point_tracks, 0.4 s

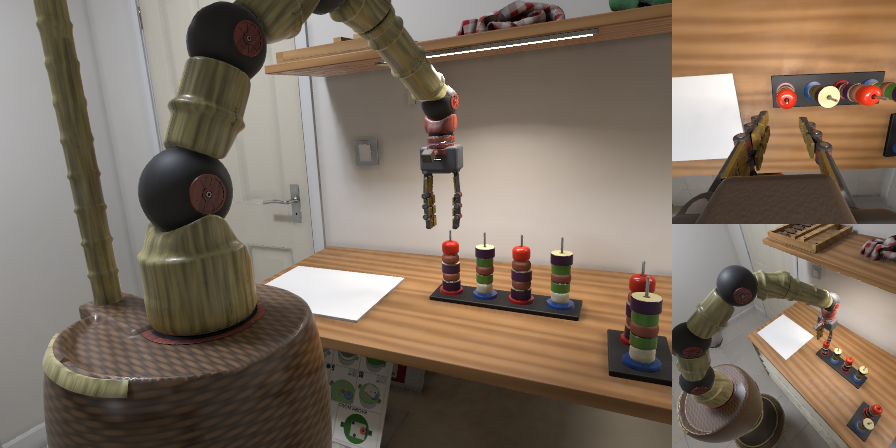R 262 -11 1145, 8 97 24, 85 5 -52, 48. Base. Camera 482, -8 -97 -23
0: (440.8, 169.7, 1.116)
1: (428.9, 217.9, 1.162)
2: (456.1, 219.2, 1.127)
base: (0.000, 0.000, 0.000)

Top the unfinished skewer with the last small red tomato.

0: (421.3, 172.9, 1.060)
1: (401.2, 223.0, 1.116)
2: (446.3, 225.6, 1.059)
